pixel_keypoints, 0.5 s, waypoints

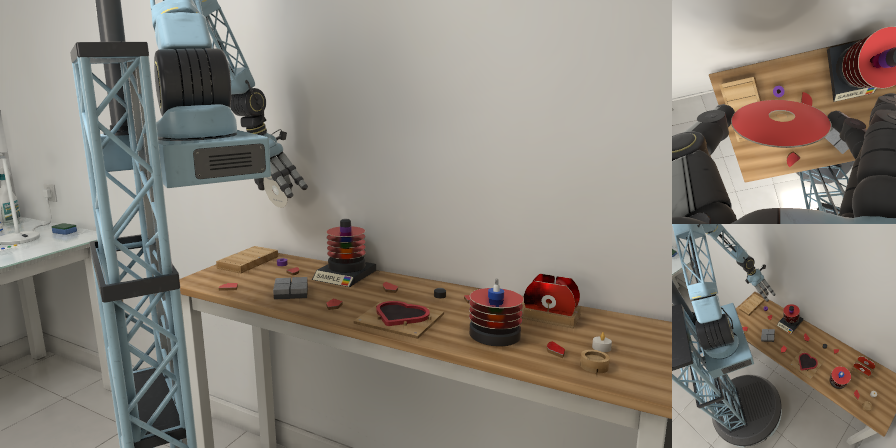R -194 -118 1794, 24 87 42, 67 17 -72, 116, tips 0 -74 176, 30 113 166, 0 66 178, -30 115 164. Camera 1403, -3 -97 -25

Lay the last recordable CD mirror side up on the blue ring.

R451400428474439431482450417t500502500i500506495m500497500r500500500
